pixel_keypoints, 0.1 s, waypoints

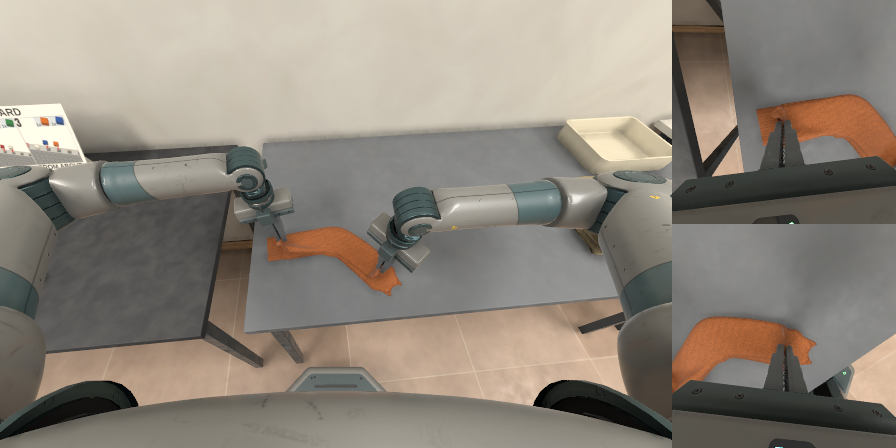R 122 109 687, -7 51 86, 69 64 -32, 3. L -154 35 738, 10 56 82, 97 -23 3, 3. Base. Head 0 54. Camera 1471, 0 -58 -82

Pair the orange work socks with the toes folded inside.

R554543526541568520546574524 L432492522448527520442529520 B500500500 E500499
